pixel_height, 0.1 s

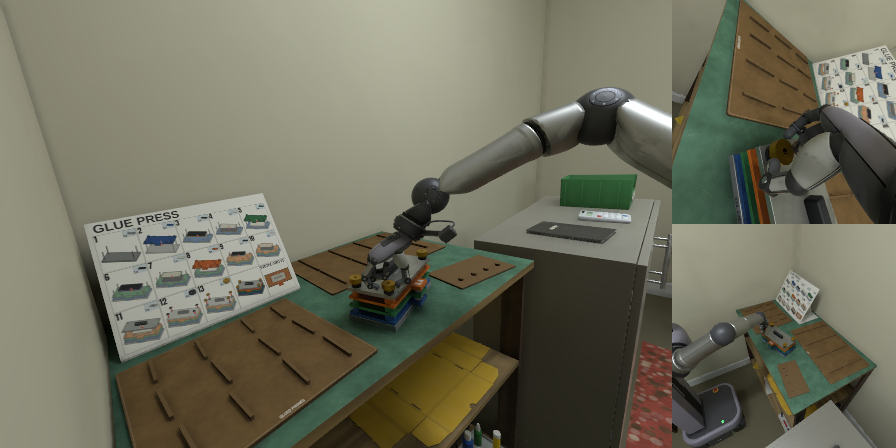R 75 277 552, 0 100 0, -100 0 -7, 19, tips 14 17 90, 14 61 91, 5 36 62, -9 34 55. Base. Camera 366, -2 24 97, 100 10 0

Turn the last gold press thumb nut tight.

R387287088500500500499t502501500i500500500m500501500r500500500
